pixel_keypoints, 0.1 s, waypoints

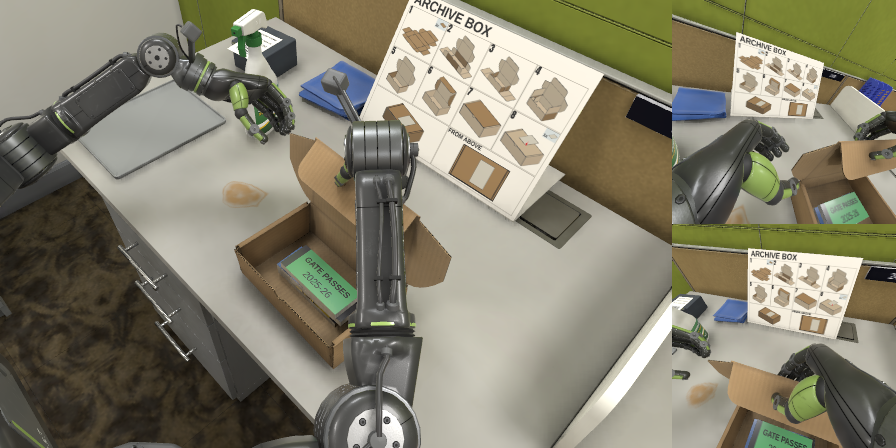R 21 -70 812, -48 32 82, 74 -36 57, 20, tips 17 31 123, 21 66 125, 4 67 125, -12 71 121, -27 70 109. L -105 -162 922, 51 86 1, -74 45 -50, 40, tips 15 -19 124, 21 -74 125, 4 -74 125, -12 -74 122, -28 -77 109. Base. Camera 781, 1 -65 -76

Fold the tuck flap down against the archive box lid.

R562353449500416454534390470t499481501i500518501m500515500r500513501l500515500 L404270499424369499454348501t500500500i500500500m500500500r500501500l500501500 B500500500
